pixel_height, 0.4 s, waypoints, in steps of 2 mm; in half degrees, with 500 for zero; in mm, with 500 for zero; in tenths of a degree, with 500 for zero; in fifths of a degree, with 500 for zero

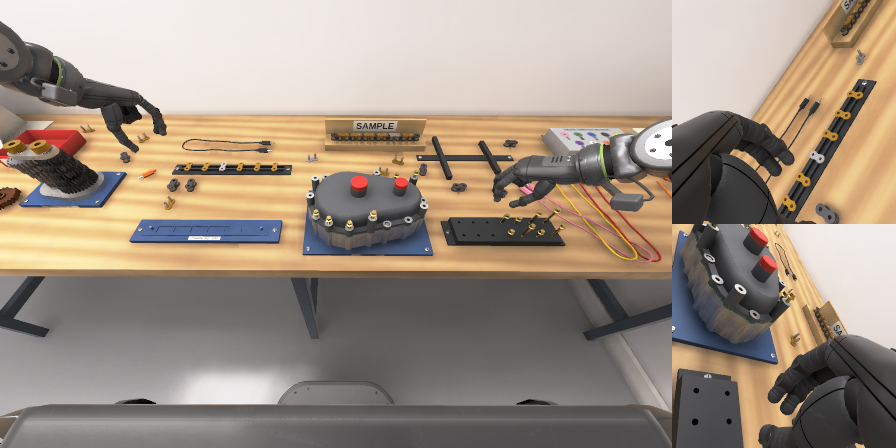R 338 363 336, -10 99 8, -80 -13 59, 16, tips 12 25 104, 20 54 105, 5 54 105, -8 34 55, -18 33 50. L -360 278 416, 1 100 0, -39 0 -92, 46, tips 13 -10 104, 20 -69 105, 5 -68 105, -8 -34 55, -18 -33 50. Base. Head 0 53. Camera 1349, 0 80 60, 100 0 0

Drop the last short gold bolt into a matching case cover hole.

R513210471499499499501t500500501i500501500m500500500r500500499l500500500 L145136536500500500501t500500500i500500500m500500500r500500500l500500500
